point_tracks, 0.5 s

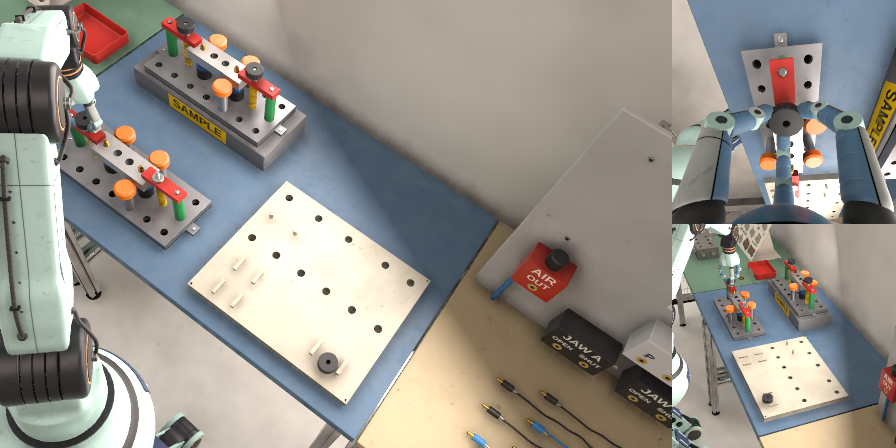R -527 -219 1217, -17 47 87, 93 -22 30, 32, tips 0 -22 146, 22 12 146, -20 11 146. Base. Camera 1149, 16 -49 -86
0: (69.5, 78.8, 1.113)
1: (69.6, 120.4, 1.209)
2: (95.7, 116.2, 1.225)
3: (0.000, -0.022, 0.146)
4: (0.022, 0.012, 0.146)
5: (-0.020, 0.011, 0.146)
base: (0.000, 0.000, 0.000)

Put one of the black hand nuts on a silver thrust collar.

0: (68.7, 78.1, 1.115)
1: (77.1, 112.7, 1.223)
2: (88.8, 122.8, 1.215)
3: (0.001, -0.008, 0.140)
4: (-0.001, 0.003, 0.134)
5: (-0.002, 0.001, 0.137)
